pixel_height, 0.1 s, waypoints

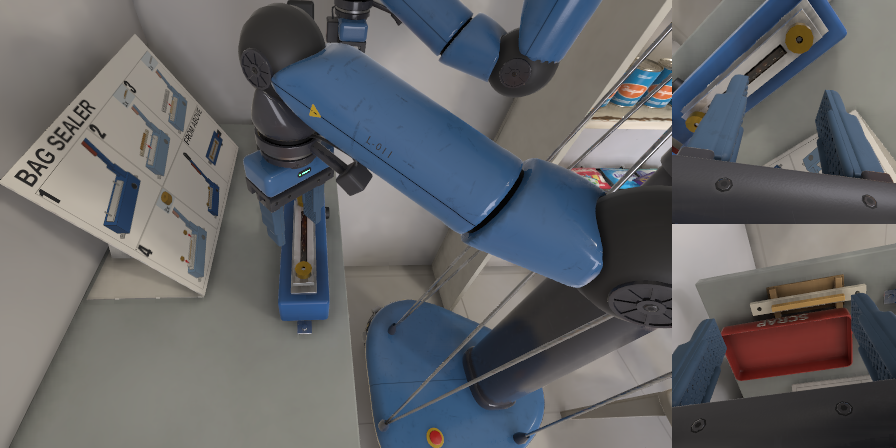R 39 318 673, -1 100 0, 6 0 -100, 94. L -39 343 296, 0 100 0, -74 0 -68, 52. Base. Camera 518, 4 76 65, 100 -5 0

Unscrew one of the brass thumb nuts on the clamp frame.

R346080200 L301237157500562500500 B500500500
